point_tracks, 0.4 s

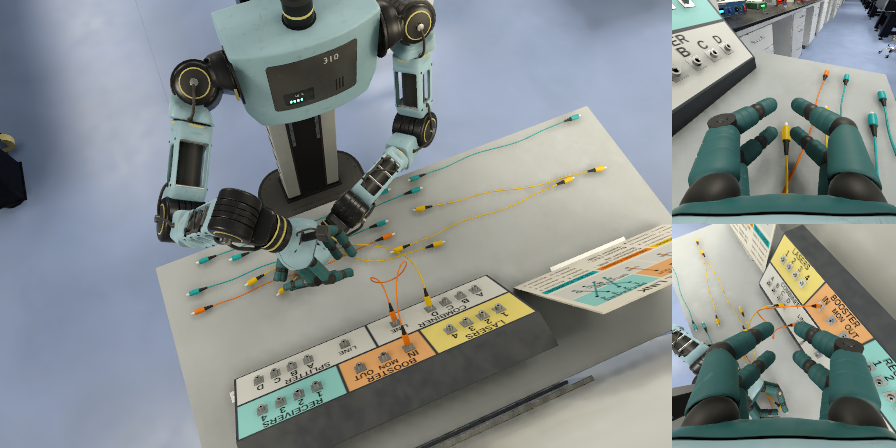R 9 69 816, 72 37 59, -15 91 -38, 20, tips 19 -18 131, 19 18 131, -19 18 131, -19 -18 131. L -114 131 1059, -66 75 6, -70 -65 30, 14, tips 19 15 131, 19 -15 131, -19 -15 131, -19 15 131. Base. Camera 1075, -3 -39 -92
0: (286.9, 238.4, 0.745)
1: (341.7, 251.4, 0.823)
2: (338.4, 272.5, 0.808)
3: (0.019, -0.018, 0.131)
4: (0.019, 0.018, 0.131)
5: (-0.019, 0.018, 0.131)
6: (-0.019, -0.018, 0.131)
10: (320.0, 241.2, 1.052)
11: (280.6, 275.0, 1.064)
12: (290.3, 285.0, 1.054)
13: (0.019, 0.015, 0.131)
14: (0.019, -0.015, 0.131)
15: (-0.019, -0.015, 0.131)
16: (-0.019, 0.015, 0.131)
base: (0.000, 0.000, 0.000)

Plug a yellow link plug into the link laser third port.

0: (286.9, 238.3, 0.745)
1: (341.6, 251.3, 0.823)
2: (338.3, 272.4, 0.808)
3: (0.019, -0.017, 0.131)
10: (320.2, 243.9, 1.071)
11: (281.5, 277.1, 1.083)
12: (291.1, 287.0, 1.073)
